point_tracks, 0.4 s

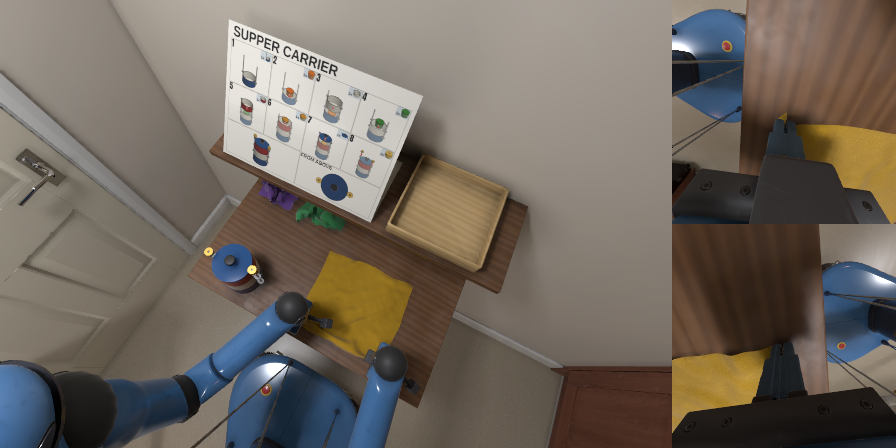R 119 402 943, -1 39 92, -47 81 -35, 2. L -108 289 988, -1 40 92, 47 -81 35, 2. Base. Camera 1037, 2 -40 -92
0: (382.5, 362.4, 0.833)
1: (377.9, 358.8, 0.947)
2: (374.7, 366.2, 0.939)
10: (295.3, 312.8, 0.878)
11: (301.2, 315.2, 0.992)
12: (297.5, 321.8, 0.985)
base: (0.000, 0.000, 0.000)

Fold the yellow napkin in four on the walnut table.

0: (381.3, 364.5, 0.831)
1: (378.8, 356.2, 0.950)
2: (371.6, 372.6, 0.933)
10: (293.8, 315.5, 0.877)
11: (302.1, 313.6, 0.996)
12: (293.8, 328.4, 0.978)
